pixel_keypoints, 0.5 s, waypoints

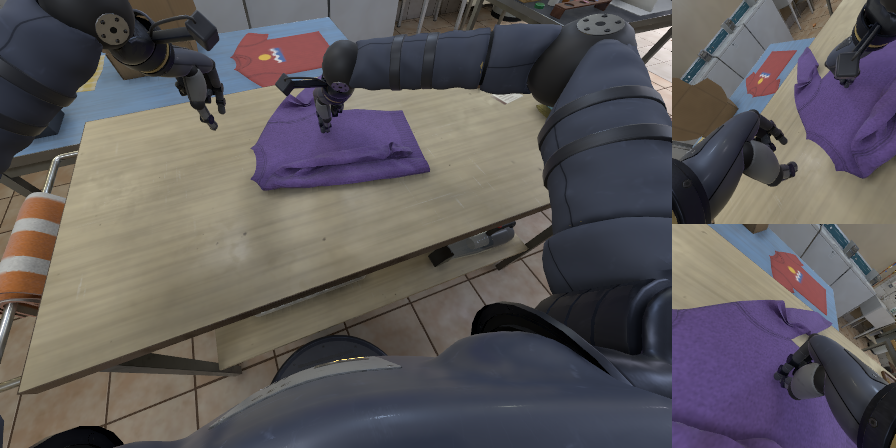R -28 -244 636, 0 53 85, -26 -82 51, 0, tips 9 46 122, 20 45 124, 6 44 72, -10 40 64, -21 39 58. L -226 -206 473, 0 53 85, -9 85 -52, 18, tips 15 -24 125, 15 -70 126, 7 -44 75, -10 -40 66, -22 -39 60. Base. Head -15 58. Camera 1295, 0 -53 -85

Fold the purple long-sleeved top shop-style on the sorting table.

R477252499482336489479320508t502471502i500530504m500500503r500500502l500500501 L348228500376346497384326503t500500500i500500500m500500500r500500500l500500500
